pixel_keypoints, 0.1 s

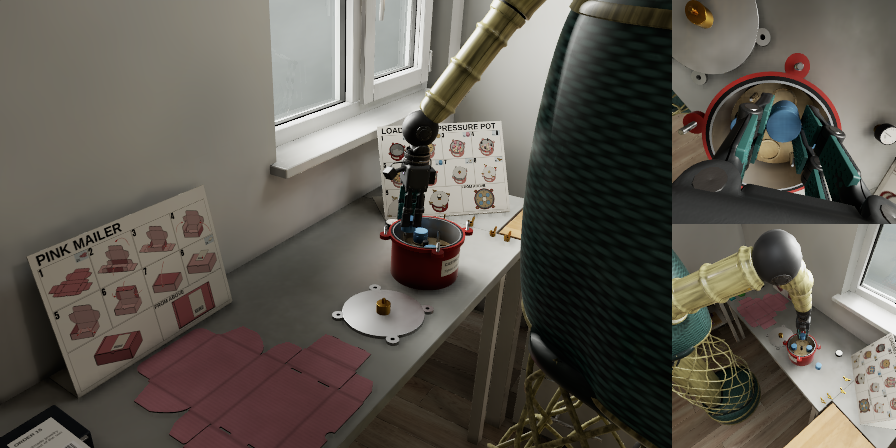R 187 -19 1503, -6 90 43, -11 -43 89, 34. Base. Camera 810, 0 -90 -44

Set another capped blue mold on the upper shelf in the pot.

R576432505573503508570492503
